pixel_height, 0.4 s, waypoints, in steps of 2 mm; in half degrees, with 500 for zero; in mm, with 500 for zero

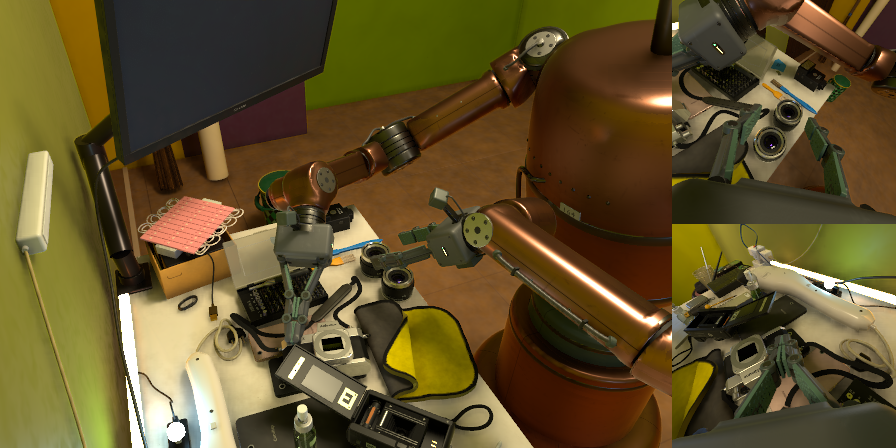R -79 654 571, -10 51 -85, -99 0 12, 0. L 98 626 743, -61 60 51, 64 0 77, 78. Camera 1466, -1 61 80, 100 2 0

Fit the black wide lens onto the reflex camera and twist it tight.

R293337399500500500500 L385240418500505500500
